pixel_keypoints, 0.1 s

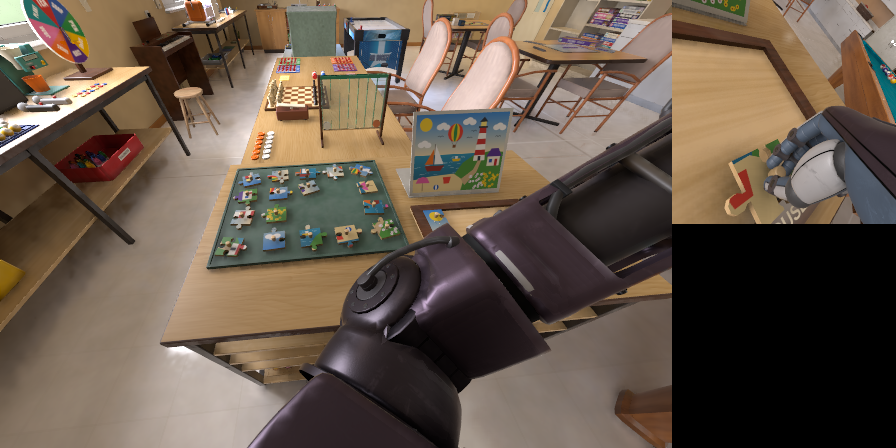R 438 77 540, -1 66 75, 84 -40 36, 5, tips 13 29 104, 20 46 105, 5 47 105, -9 34 51, -18 34 46. Base. Head -60 48. Camera 509, 0 -67 -74

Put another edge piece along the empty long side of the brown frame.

R714499510676550511680545506t500504499i499499500m500497499r500500500l500500500 B500500500
